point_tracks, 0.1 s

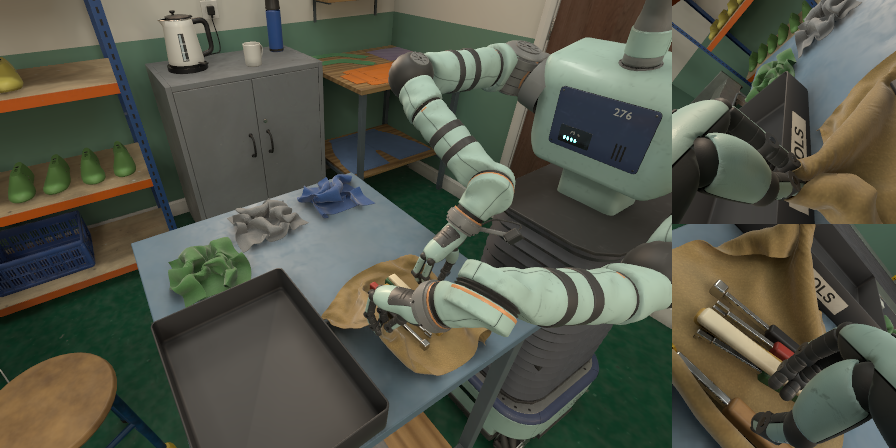R 191 109 731, 1 80 61, -92 25 -31, 21, tips 13 23 105, 17 56 105, 4 56 105. L 73 159 582, -14 72 68, 82 46 -33, 0, tips 11 -35 105, 18 -39 105, 4 -40 106. Base. Camera 576, -1 -80 -60
0: (443.2, 230.5, 0.658)
1: (441.5, 275.6, 0.737)
2: (423.9, 281.8, 0.724)
3: (0.013, 0.023, 0.105)
4: (0.017, 0.056, 0.105)
5: (0.004, 0.056, 0.105)
10: (401.5, 276.8, 0.501)
11: (387.3, 328.8, 0.579)
12: (376.2, 321.7, 0.585)
13: (0.011, -0.035, 0.105)
14: (0.018, -0.039, 0.105)
15: (0.004, -0.040, 0.106)
base: (0.000, 0.000, 0.000)

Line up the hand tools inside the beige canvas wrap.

0: (441.7, 235.8, 0.666)
1: (440.4, 279.9, 0.745)
2: (422.7, 286.0, 0.732)
3: (0.013, 0.022, 0.104)
10: (401.4, 276.9, 0.501)
11: (387.2, 328.9, 0.579)
12: (376.1, 321.8, 0.585)
13: (0.015, -0.058, 0.095)
14: (0.015, -0.025, 0.097)
15: (0.004, -0.032, 0.101)
